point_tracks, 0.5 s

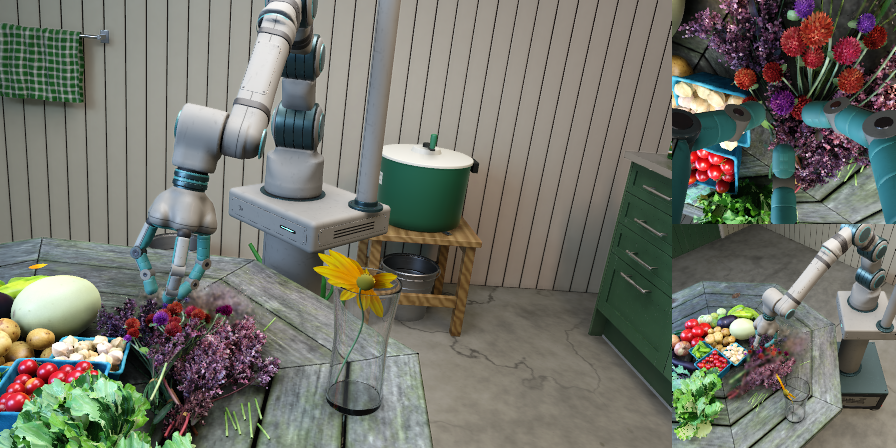R -293 114 1096, -22 97 9, 96 23 -15, 38, tips 0 -29 179, 25 14 179, -25 14 179. Camera 1365, 10 -94 -32
0: (181.1, 221.3, 1.086)
1: (152.1, 283.9, 1.101)
2: (182.5, 292.2, 1.092)
3: (0.000, -0.029, 0.179)
4: (0.025, 0.014, 0.179)
5: (-0.025, 0.014, 0.179)

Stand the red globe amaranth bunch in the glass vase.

0: (171.9, 243.9, 1.098)
1: (146.2, 307.8, 1.108)
2: (176.4, 314.4, 1.098)
